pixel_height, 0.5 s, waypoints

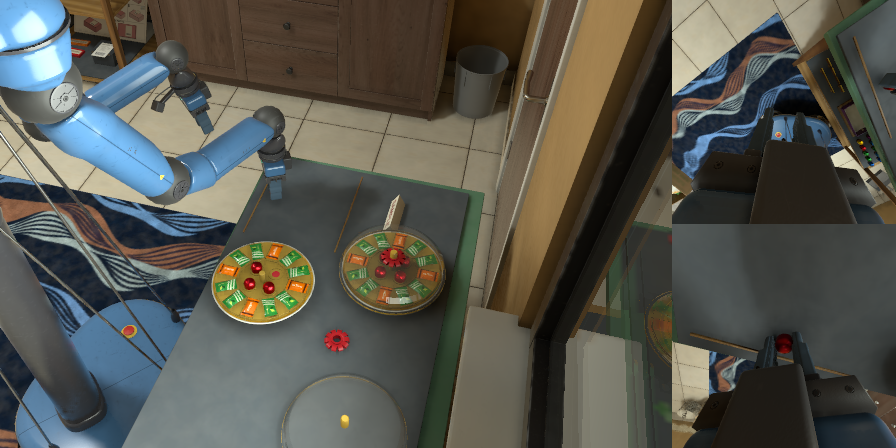R -151 1184 1183, 0 100 0, 25 0 -97, 25. L -338 1091 1332, 19 98 9, 51 -2 -86, 30. Base. Camera 1211, 0 74 67, 100 0 0

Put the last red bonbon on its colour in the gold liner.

R273210072500500500498 L204123121 B500500500
